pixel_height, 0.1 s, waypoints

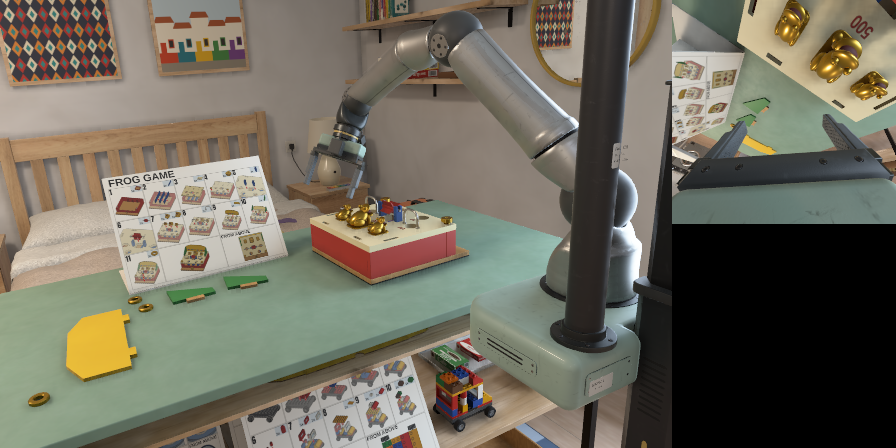R -37 289 1258, -38 89 -24, 87 26 -41, 110. Base. Camera 502, -2 29 96, 100 7 0

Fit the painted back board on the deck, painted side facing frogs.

R326186212501499500500 B500500500
